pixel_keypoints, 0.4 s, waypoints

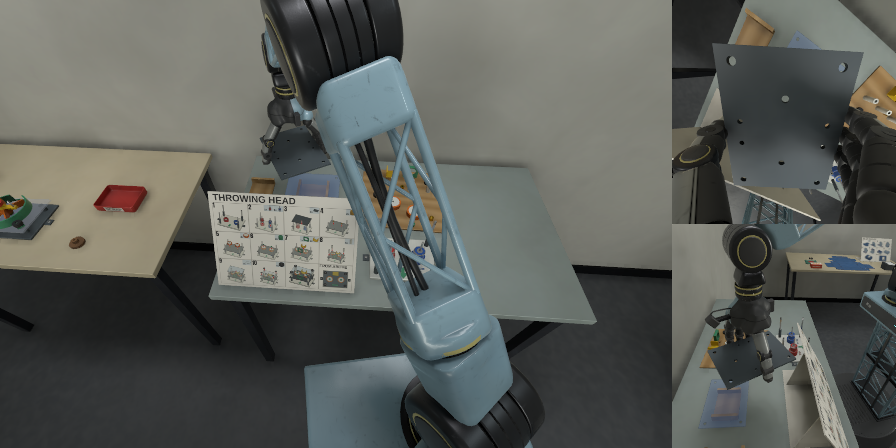R -124 -221 938, -1 62 79, 90 -34 27, 146, tips 0 -87 177, 30 82 179, 0 82 179, -30 82 178. Base. Camera 1714, 0 -62 -79

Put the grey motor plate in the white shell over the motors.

R499356441481431430516391460t500519505i500487503m500491502r500487503 B500500500
